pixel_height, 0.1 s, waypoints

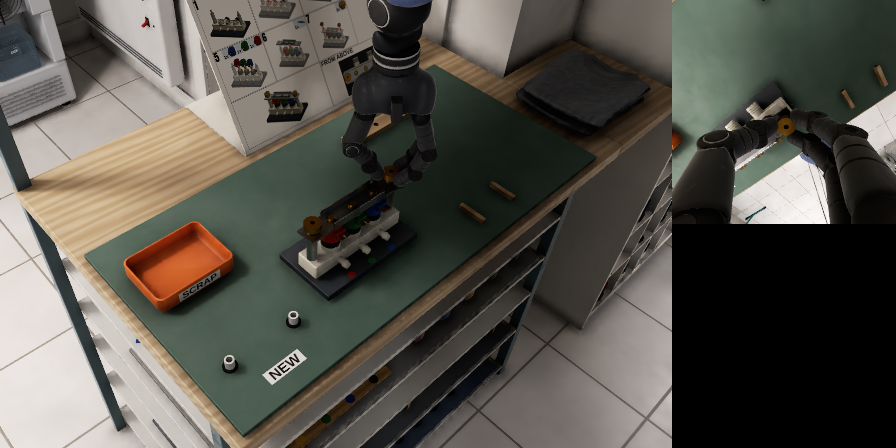R 102 658 748, 5 100 0, 100 -5 2, 12, tips 0 -18 176, 15 17 177, -15 15 178. Base. Camera 785, 3 72 69, 100 -4 0

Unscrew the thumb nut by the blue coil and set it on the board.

R389167128500470500489t500516493i500487495m500487495 B500500500
